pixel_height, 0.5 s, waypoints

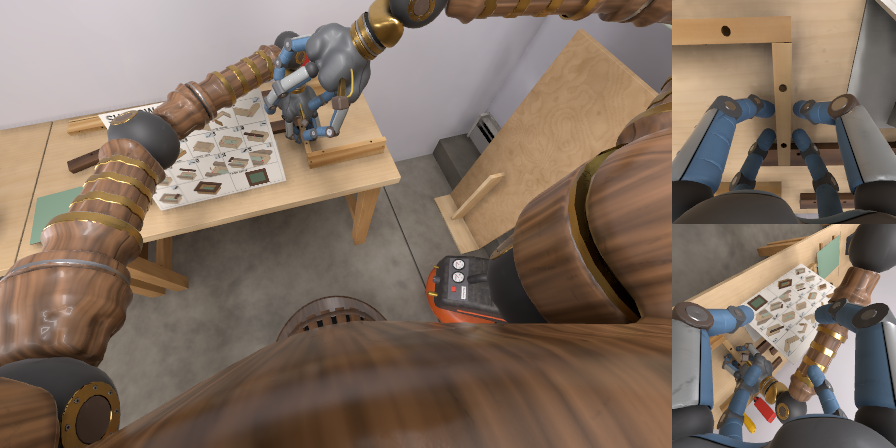R -86 379 451, -71 71 6, -44 -50 75, 109, tips 0 -64 179, 65 0 179, 0 64 179, -64 0 179. L -116 686 672, 1 100 -1, -52 -1 -86, 40, tips 0 30 179, 29 -1 179, 0 -30 179, -30 0 179. Base. Camera 744, 0 91 42, 100 0 0

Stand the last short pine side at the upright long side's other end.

R294104365500500500499i500500500m500500500r500500500 L299113142500500500505t500503500i504501500m500497500r497500500
